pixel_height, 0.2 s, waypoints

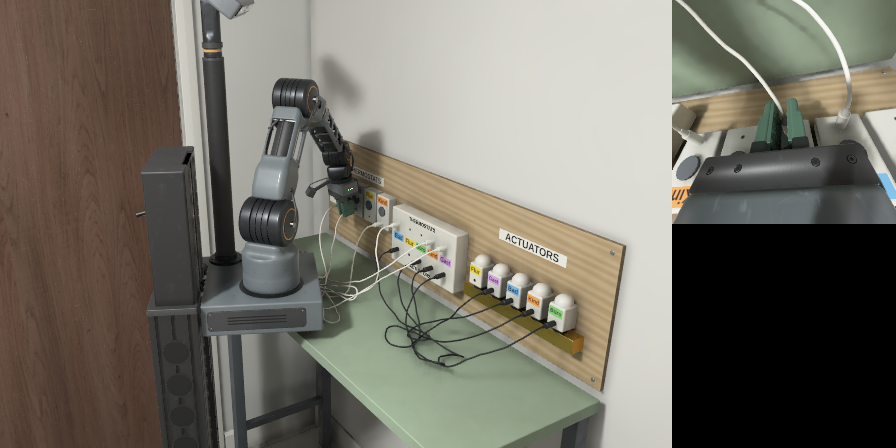R 30 679 1933, 16 98 10, -52 0 86, 11. Base. Camera 837, 0 35 94, 100 0 0

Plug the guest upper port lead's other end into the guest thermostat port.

R345210159500500500514 B500500501
